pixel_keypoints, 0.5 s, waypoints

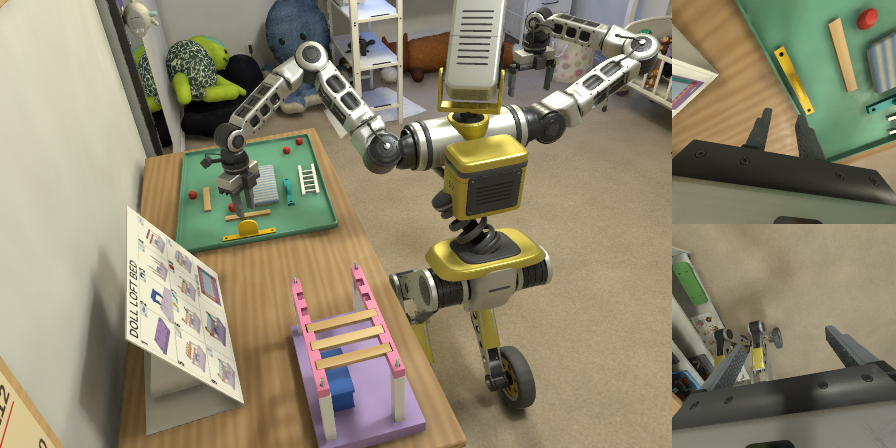R 601 -420 1646, 8 80 60, 97 -20 14, 110. L -241 -42 1405, 7 80 60, 51 -54 66, 34. Base. Camera 913, -8 -80 -60

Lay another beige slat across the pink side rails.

R696240500671303500709292500 L401417500415467500403483500 B583500501
